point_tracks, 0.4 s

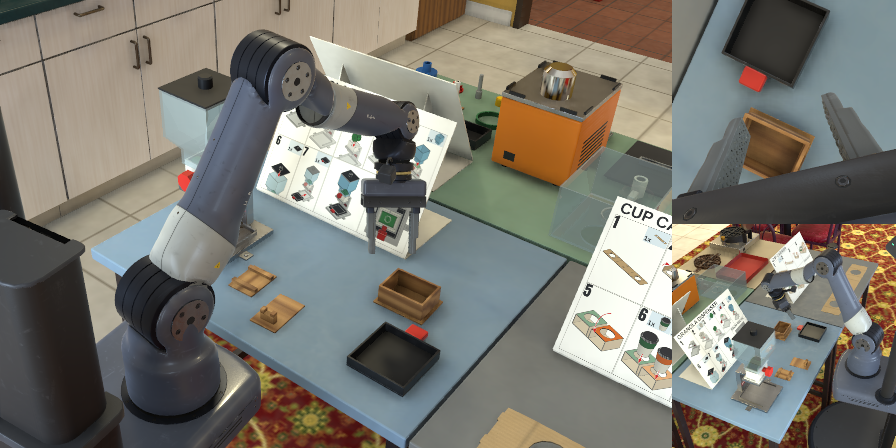R 100 41 1405, -1 99 14, -100 0 -9, 62. Base. Camera 991, 4 -82 -57
0: (392.6, 178.9, 1.388)
1: (413.5, 245.6, 1.409)
2: (368.3, 245.6, 1.402)
base: (0.000, 0.000, 0.000)

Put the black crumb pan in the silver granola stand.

0: (432.3, 216.4, 1.396)
1: (440.1, 286.8, 1.400)
2: (396.2, 275.7, 1.421)
